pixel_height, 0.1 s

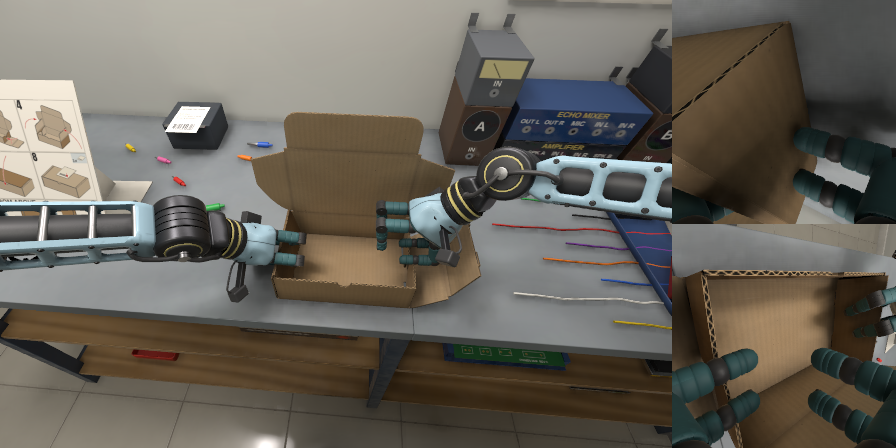R 87 445 321, -63 78 3, -77 -63 9, 35, tips 19 -25 110, 19 26 111, -19 26 110, -19 -27 111. L -83 490 343, 54 76 36, -84 44 32, 16, tips 19 14 107, 19 -19 109, -19 -14 108, -19 15 107. Base. Head 4 50. Camera 515, 0 76 64, 100 0 0

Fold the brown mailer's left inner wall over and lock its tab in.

R385249066500500502502t500497502i500500500m500500500r500492502 L291255015500501499484t500497499i500510494m500508495r500492496
